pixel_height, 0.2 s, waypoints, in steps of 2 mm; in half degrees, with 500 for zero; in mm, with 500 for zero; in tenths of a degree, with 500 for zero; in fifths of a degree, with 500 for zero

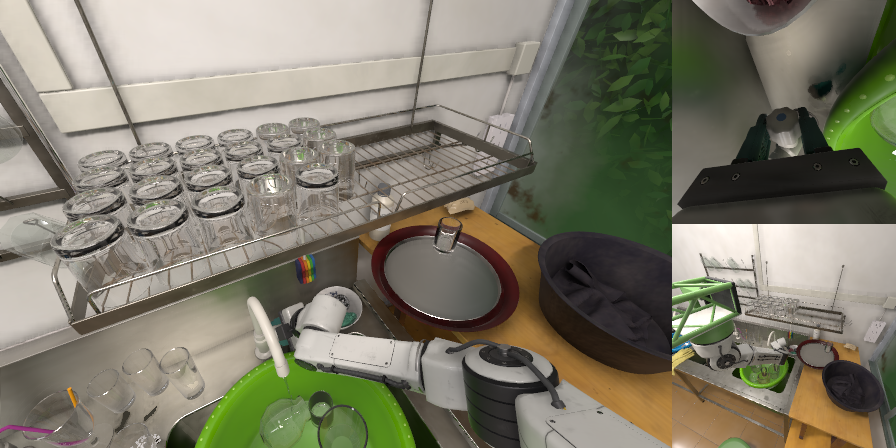R -147 689 425, -56 76 33, 38 58 -72, 41. Base. Head -15 38. Camera 1010, 0 62 79, 100 0 0

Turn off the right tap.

R279330160488500493460 B500500500
